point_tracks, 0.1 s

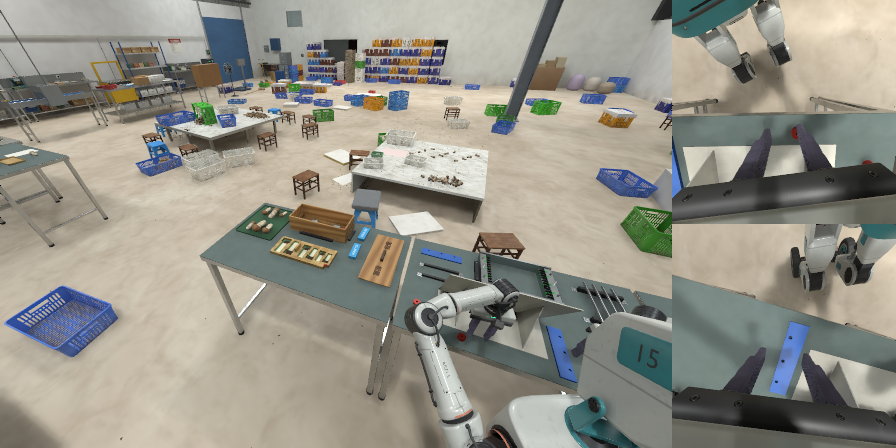R 887 461 871, 5 74 67, -96 -14 23, 66. L 536 420 940, 1 81 59, -96 -15 23, 46. Base. Camera 1007, -1 -80 -59
0: (611.7, 339.9, 0.791)
1: (602.7, 357.9, 0.861)
2: (573.3, 351.4, 0.881)
10: (488.0, 315.6, 0.869)
11: (467.3, 332.0, 0.947)
12: (486.5, 336.4, 0.932)
base: (0.000, 0.000, 0.000)

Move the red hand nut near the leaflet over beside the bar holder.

0: (595.0, 342.4, 0.831)
1: (587.8, 359.1, 0.902)
2: (559.3, 350.8, 0.927)
10: (477.0, 314.6, 0.915)
11: (458.0, 329.6, 0.995)
12: (476.4, 335.2, 0.976)
